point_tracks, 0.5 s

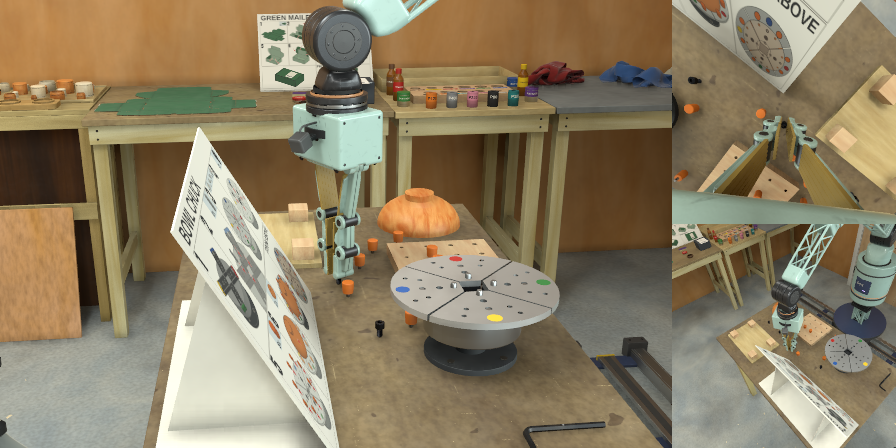R 4 57 1228, 1 94 34, -59 -27 76, 10. Base. Camera 507, -1 -94 -34
0: (336.7, 185.7, 1.187)
1: (343.4, 262.8, 1.216)
2: (331.7, 256.9, 1.240)
base: (0.000, 0.000, 0.000)

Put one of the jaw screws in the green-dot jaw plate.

0: (345.7, 143.0, 1.151)
1: (349.9, 222.5, 1.184)
2: (341.7, 219.1, 1.199)
